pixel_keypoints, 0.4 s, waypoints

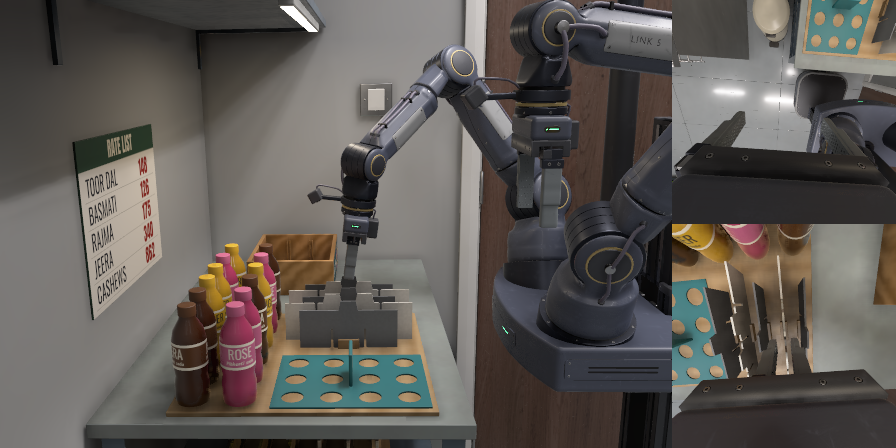R 27 95 1301, -12 97 22, 3 -22 97, 19. L 261 -21 842, 2 97 23, 5 -23 97, 110. Base. Camera 510, -2 -97 -23

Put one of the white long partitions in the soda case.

R520518508 L702336500686460500711490500 B500500500
